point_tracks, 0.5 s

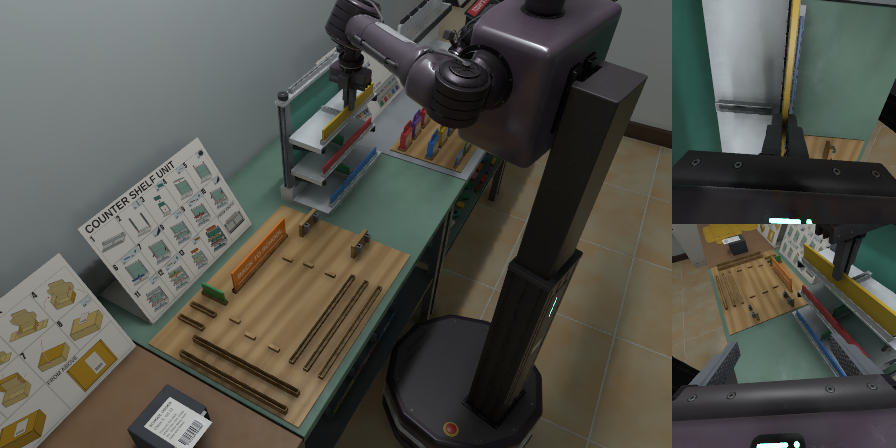R 258 -377 1590, -66 75 -1, -62 -54 57, 110. L 38 -343 1600, -2 72 70, 87 36 -34, 5. Base. Camera 1137, 0 -72 -69
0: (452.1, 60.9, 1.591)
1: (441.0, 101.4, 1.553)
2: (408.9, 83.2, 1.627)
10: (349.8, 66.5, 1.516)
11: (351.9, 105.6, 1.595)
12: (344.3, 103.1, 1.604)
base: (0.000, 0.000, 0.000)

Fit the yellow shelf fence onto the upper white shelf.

0: (452.2, 60.9, 1.590)
1: (441.0, 101.4, 1.553)
2: (409.0, 83.2, 1.627)
10: (349.5, 70.2, 1.525)
11: (350.9, 108.7, 1.605)
12: (344.8, 106.7, 1.612)
